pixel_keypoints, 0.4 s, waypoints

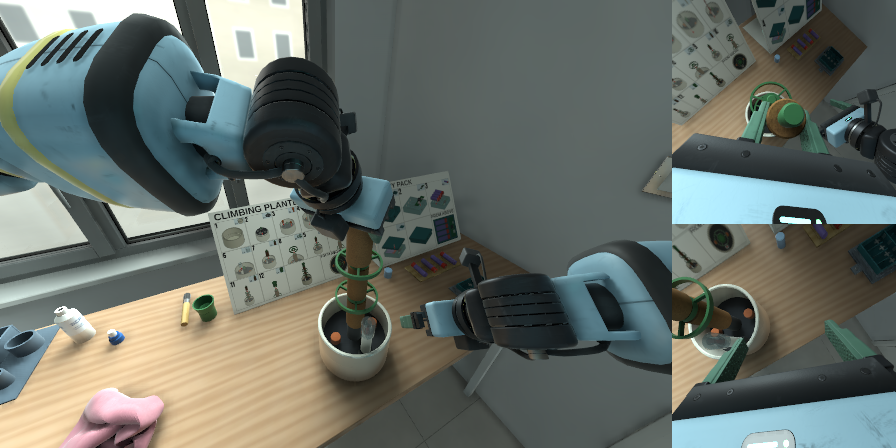R 191 183 437, -7 42 90, 99 -6 10, 108. L 40 10 351, 34 40 85, 85 26 -46, 40. Base. Camera 568, 0 -86 -52

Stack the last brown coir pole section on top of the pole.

R635634501 L503439659531497644520493589 B500500500
